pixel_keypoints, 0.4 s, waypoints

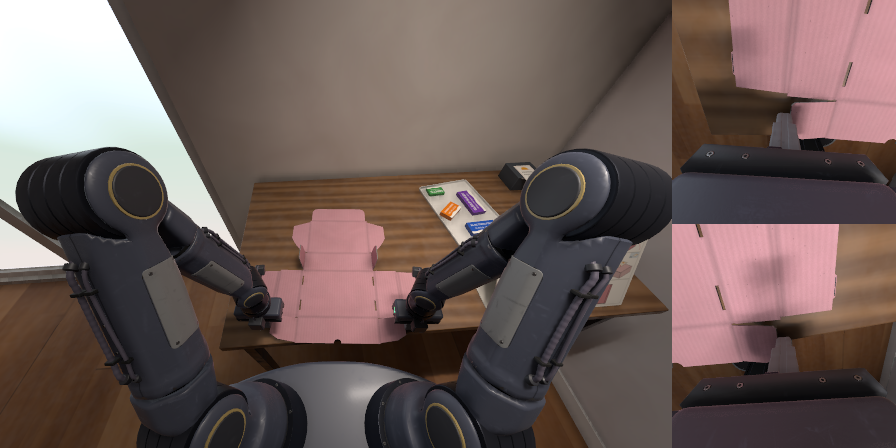R 204 284 688, 1 66 76, 100 0 -2, 0. L -194 279 692, -2 65 76, 100 2 1, 0. Base. Head 0 49. Camera 742, 0 -65 -76

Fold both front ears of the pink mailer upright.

R581621489566647491573648491 L421618489435643491428643491 B500500500 E500500
